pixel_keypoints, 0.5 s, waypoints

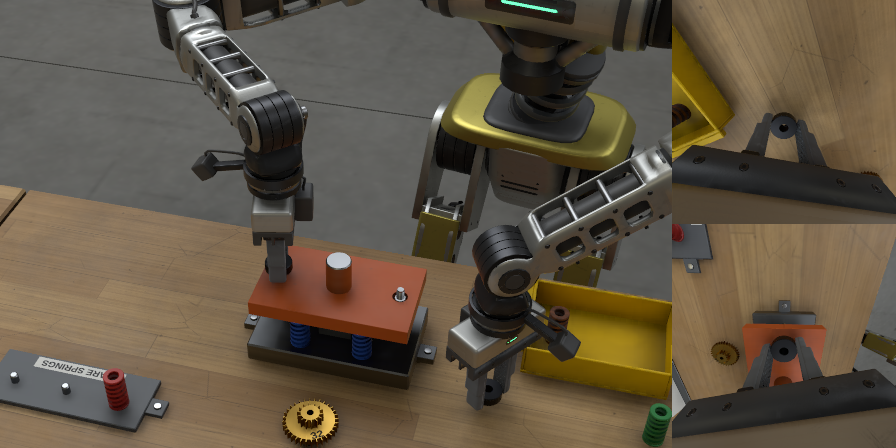R -71 47 1273, 1 77 64, 2 -64 77, 32. L 184 199 1229, 1 77 64, -79 40 -46, 33. Base. Camera 972, -1 -77 -64

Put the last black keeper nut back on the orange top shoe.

R438442501435559514450553488 L654509466635642467652610470
